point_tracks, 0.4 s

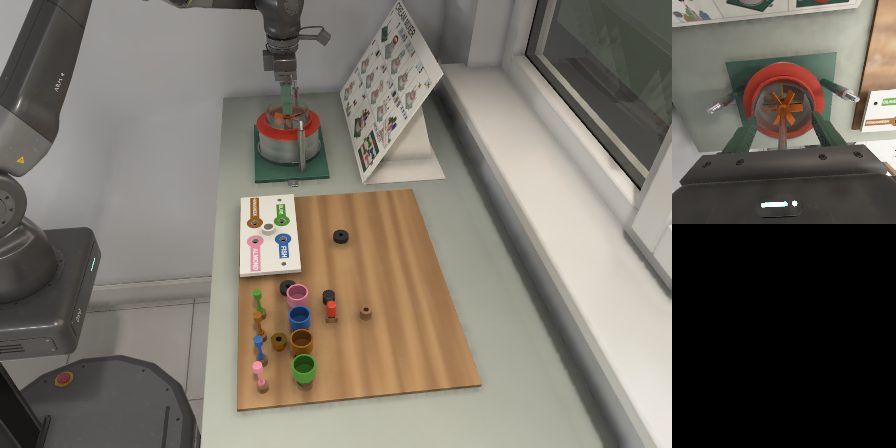R -113 -283 1274, -1 75 66, 12 65 -75, 78. Base. Camera 773, 0 -75 -66
0: (282.5, 47.5, 1.195)
1: (284.2, 87.9, 1.311)
2: (286.6, 109.1, 1.237)
base: (0.000, 0.000, 0.000)

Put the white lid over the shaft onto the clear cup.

0: (279.6, 14.9, 1.136)
1: (281.6, 60.2, 1.252)
2: (284.1, 80.8, 1.179)
